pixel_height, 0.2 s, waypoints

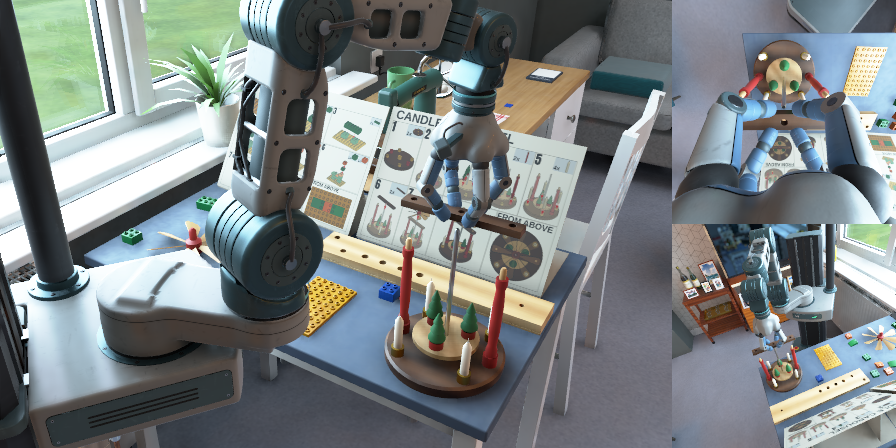R 193 474 878, 0 100 0, -21 0 98, 34, tips 0 -27 156, 27 0 156, 0 26 156, -26 0 156. Base. Camera 757, 0 50 87, 100 0 0

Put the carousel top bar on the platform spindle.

R459211281500500500486t500509497i484498493m503486494r511498495 B500500500
